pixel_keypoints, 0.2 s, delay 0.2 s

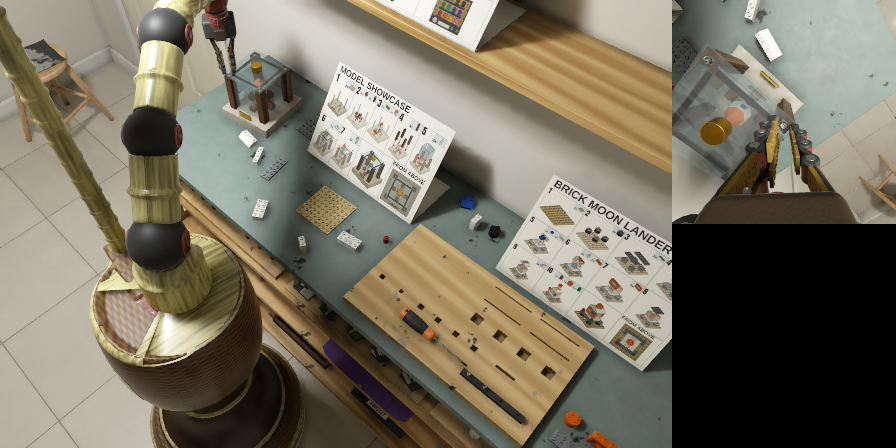R -337 -488 1728, 1 59 81, -99 14 -9, 14. Base. Camera 1298, -1 -59 -81

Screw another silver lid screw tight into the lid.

R384216498396260503385270494 B500500500
